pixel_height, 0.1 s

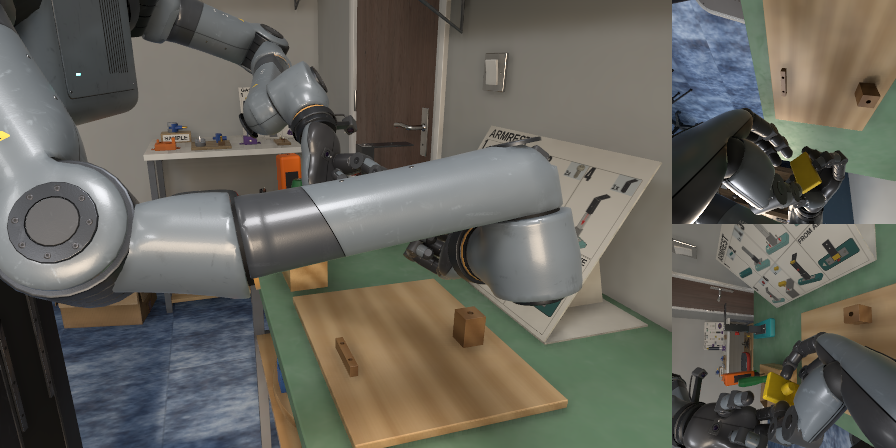R 78 185 580, -73 -14 67, 45 65 62, 14, tips 17 25 107, 26 67 109, 6 45 64, -14 43 57. L 51 168 599, 72 13 -68, 43 -86 29, 32, tips 17 -23 124, 26 -71 125, 6 -71 125, -13 -40 67. Camera 400, 0 32 95, 100 1 0

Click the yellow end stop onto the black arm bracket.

R398215216500500500486t502508497i499489495m500500500r500500500 L379200230500500500501t500500500i500500500m500500500r500500500
